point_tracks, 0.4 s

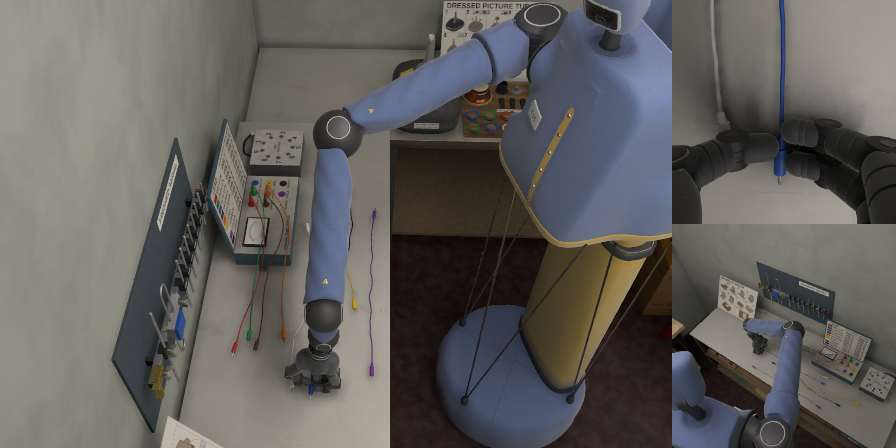R -64 428 1850, -13 62 77, 99 12 7, 2, tips 0 -16 158, 15 6 160, -15 12 160. Base. Camera 2503, -2 -64 -77
0: (316.0, 361.7, 1.757)
1: (307.0, 382.3, 1.849)
2: (315.3, 383.2, 1.850)
3: (0.000, -0.016, 0.158)
4: (0.015, 0.006, 0.160)
5: (-0.015, 0.012, 0.160)
base: (0.000, 0.000, 0.000)

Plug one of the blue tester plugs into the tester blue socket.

0: (316.1, 360.7, 1.754)
1: (307.5, 381.4, 1.846)
2: (314.9, 382.2, 1.847)
3: (0.000, -0.012, 0.156)
4: (0.015, 0.005, 0.159)
5: (-0.015, 0.007, 0.159)
